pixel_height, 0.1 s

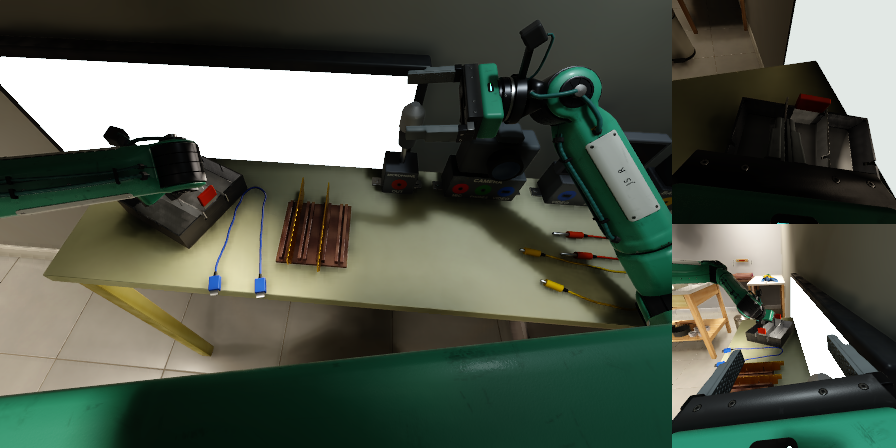R 124 300 435, -98 15 15, 12 -15 98, 110. L -388 489 433, -66 64 39, 50 0 86, 1. Camera 544, 0 83 56, 100 0 0

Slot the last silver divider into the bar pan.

R413103244 L151185050501500502499
